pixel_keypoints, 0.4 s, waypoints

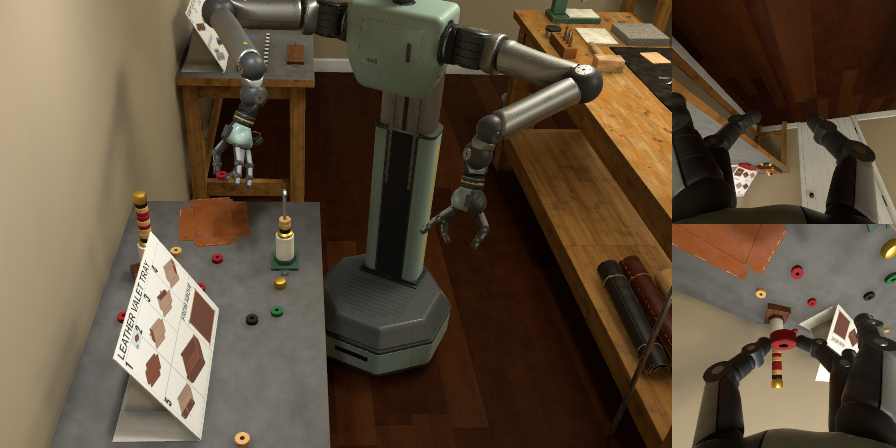R -320 -147 1953, -39 91 14, 77 40 -50, 26, tips 0 -23 144, 23 83 143, 0 20 146, -23 79 145. L 337 44 1851, -14 96 23, 95 20 -23, 53, tips 0 36 145, 23 -102 129, 0 -35 147, -23 -102 129. Base. Camera 1291, 4 -81 -59

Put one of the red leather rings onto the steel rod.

R430353476411411472420417477t500514495i500496502m500477491r500499500 L632459500639528500609519501t500500500i500501501m500500500r500500501 B500500500
